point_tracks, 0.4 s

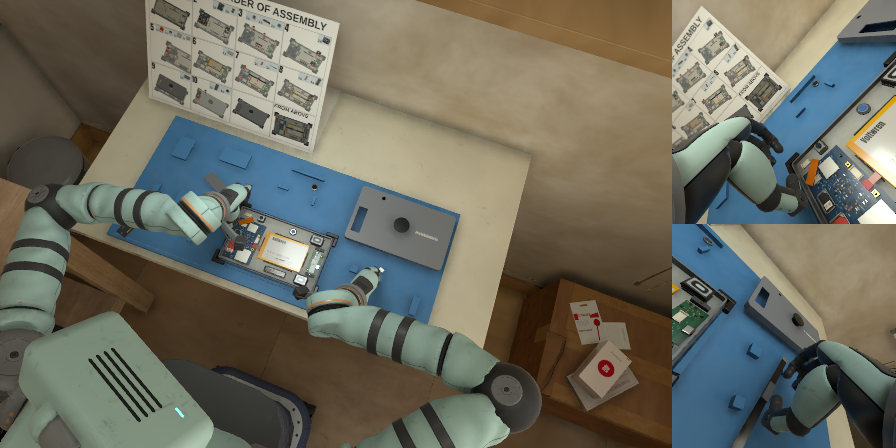R 55 137 985, 6 38 92, 65 -72 25, 14, tips 14 21 91, 15 59 92, 6 36 62. L -198 -25 1014, -3 36 93, -35 87 -35, 20, tips 14 -17 90, 14 -62 92, 5 -37 62. Base. Camera 996, 3 -36 -93
0: (361.8, 273.9, 0.874)
1: (356.9, 296.8, 0.980)
2: (367.7, 284.2, 0.989)
3: (0.014, 0.021, 0.091)
4: (0.015, 0.059, 0.092)
5: (0.006, 0.036, 0.062)
10: (230.3, 185.7, 0.902)
11: (236.1, 219.0, 1.007)
12: (244.1, 202.7, 1.021)
13: (0.014, -0.017, 0.090)
14: (0.014, -0.062, 0.092)
15: (0.005, -0.037, 0.062)
base: (0.000, 0.000, 0.000)

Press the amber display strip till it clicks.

0: (361.8, 273.9, 0.874)
1: (356.9, 296.8, 0.980)
2: (367.7, 284.1, 0.989)
10: (230.1, 185.1, 0.901)
11: (235.6, 217.9, 1.006)
12: (244.1, 202.9, 1.019)
13: (0.013, -0.019, 0.090)
14: (0.014, -0.058, 0.092)
